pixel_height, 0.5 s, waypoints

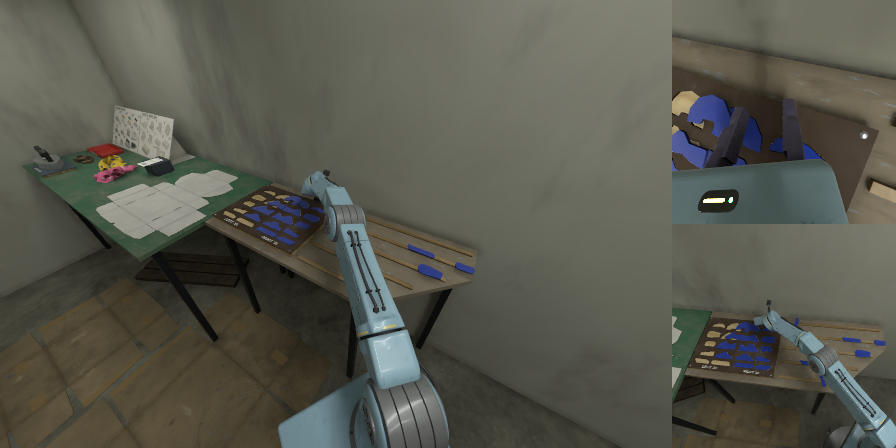R -77 556 929, -1 70 71, 99 12 -10, 41. Head -26 38. Camera 620, 0 62 79, 100 0 0

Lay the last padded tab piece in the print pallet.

R351203064473559502500
